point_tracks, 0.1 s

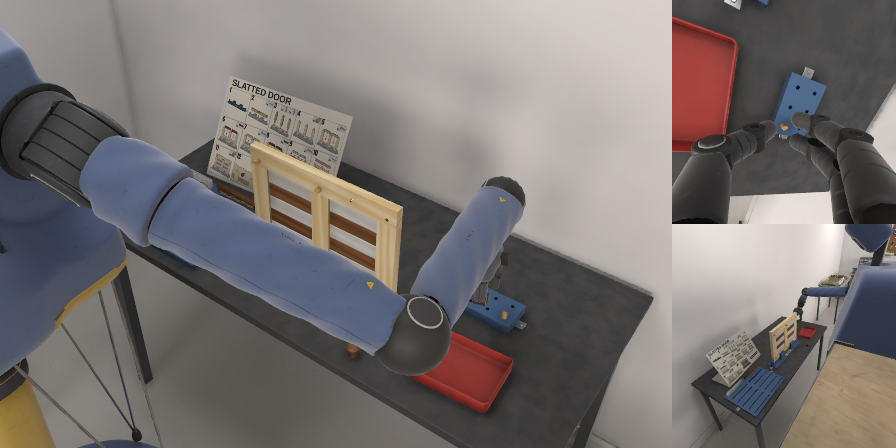R 342 146 1722, 17 58 80, 33 -80 51, 16, tips 0 -21 177, 15 18 178, -15 18 178. Base. Camera 1331, 0 -77 -64
0: (484.6, 258.8, 1.626)
1: (483.3, 294.0, 1.713)
2: (487.0, 280.5, 1.731)
3: (0.000, -0.021, 0.177)
4: (0.015, 0.018, 0.178)
5: (-0.015, 0.018, 0.178)
base: (0.000, 0.000, 0.000)

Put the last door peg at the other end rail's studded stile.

0: (500.1, 254.0, 1.644)
1: (495.9, 293.7, 1.721)
2: (497.8, 281.2, 1.744)
3: (0.000, -0.020, 0.177)
